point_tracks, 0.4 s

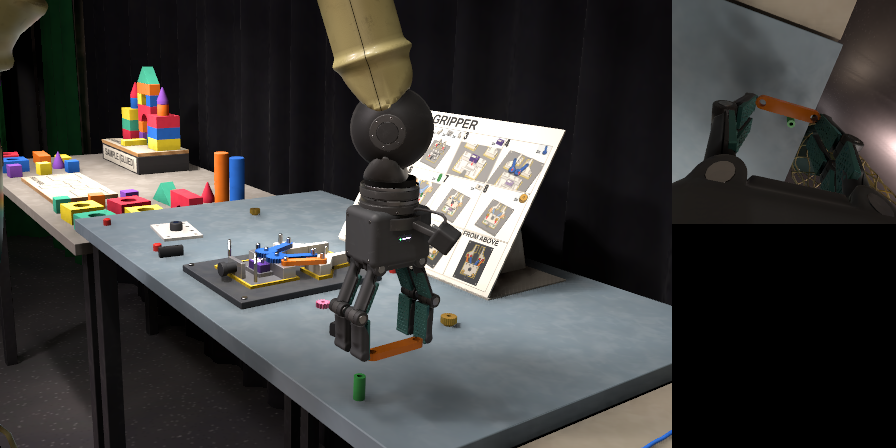R 54 123 836, -2 97 25, -82 13 -56, 76. Base. Camera 408, 2 -97 -25
0: (387.2, 229.3, 0.806)
1: (415.7, 324.0, 0.863)
2: (348.6, 341.8, 0.809)
base: (0.000, 0.000, 0.000)

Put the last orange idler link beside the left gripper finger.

0: (355.2, 181.7, 0.889)
1: (377.5, 271.3, 0.945)
2: (324.2, 283.6, 0.892)
